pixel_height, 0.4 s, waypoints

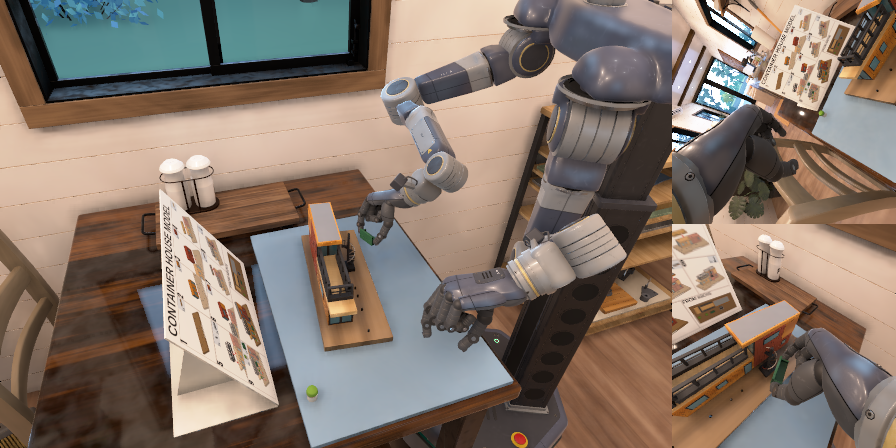R 85 641 806, -30 92 -24, -62 0 79, 24, tips 15 20 124, 16 73 125, 6 45 63, -10 43 56, -22 42 51. L 175 542 433, -29 92 -27, 95 23 -22, 27, tips 15 -18 124, 15 -75 125, 6 -44 74, -10 -40 66, -22 -39 59. Base. Camera 787, 1 61 80, 100 -1 0

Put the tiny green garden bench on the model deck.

R361250145500547501485t501508499i501492499m500500500r500499500l501499501 L445335245501500501501t499500500i500500500m500501500r500500500l500500500 B500500500
